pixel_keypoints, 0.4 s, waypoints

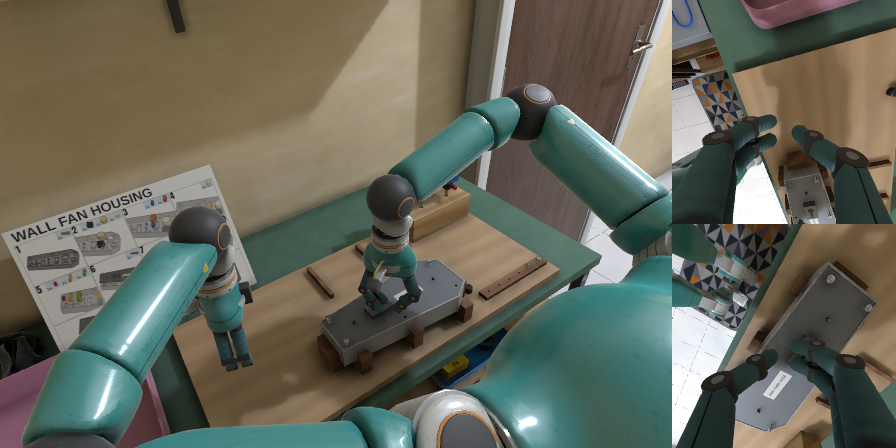R 98 146 794, 7 79 61, -92 -19 35, 12, tips 0 -15 145, 12 15 146, -12 14 146. L -154 199 688, 7 79 60, -25 -57 78, 16, tips 0 17 146, 12 -16 147, -12 -15 146. Base. Camera 736, -7 -79 -60

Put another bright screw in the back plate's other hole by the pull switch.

R620501574624577565605570567t500500500i500500500m500500500 L385607500402670503404701497t500500500i500500500m500499500 B500500500
